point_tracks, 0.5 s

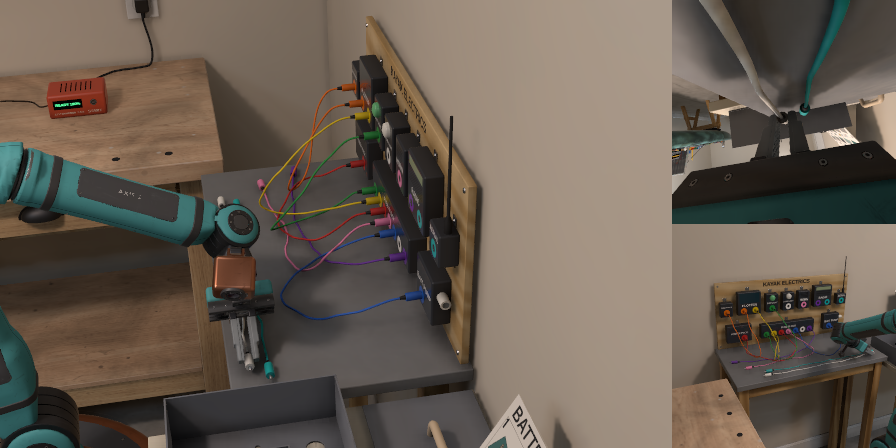R -146 217 1690, 17 90 -39, 98 -12 15, 13. Camera 1088, -3 -85 -52
0: (237.3, 286.7, 1.737)
1: (237.2, 355.0, 1.688)
2: (256.9, 352.2, 1.693)

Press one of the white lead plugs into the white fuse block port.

0: (244.3, 218.8, 1.734)
1: (275.1, 278.9, 1.697)
2: (285.0, 274.4, 1.707)
